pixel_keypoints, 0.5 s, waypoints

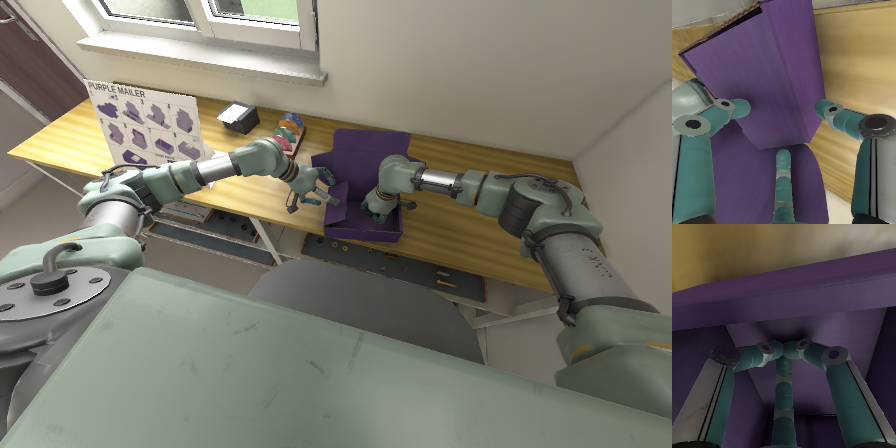R 131 -31 771, -7 40 92, -70 63 -33, 0, tips 0 -9 142, 5 3 142, -7 4 143. L -25 -90 706, 62 30 72, -76 43 48, 75, tips 0 45 147, 40 -25 147, -38 -23 146. Base. Head 15 59. Camera 660, 0 -51 -86

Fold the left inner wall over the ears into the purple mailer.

R545465517538489513534494513t500501501i498499499m504497498 L468429509483465508505451511t500500500i497503500m499500500 B500500500 E499500
